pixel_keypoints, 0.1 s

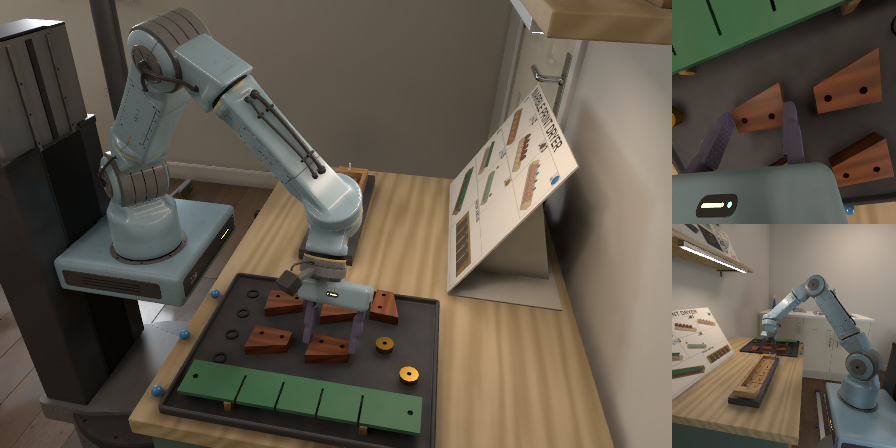R -35 165 764, -16 99 3, -96 -17 24, 58. Base. Camera 575, 2 -85 -53

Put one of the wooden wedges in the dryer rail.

R489544498497670500453655497 B500500500
